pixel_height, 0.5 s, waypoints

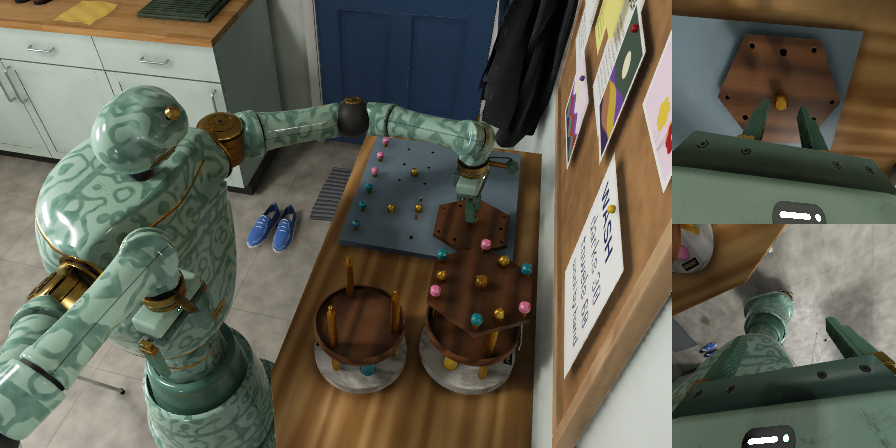R -291 771 503, 0 100 0, -41 0 -91, 110. L 286 938 954, 12 99 -6, -43 -1 -90, 40. Base. Camera 1016, -4 71 70, 100 5 0

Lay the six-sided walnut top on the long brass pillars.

R184339245 L473210073500500499500 B500500500
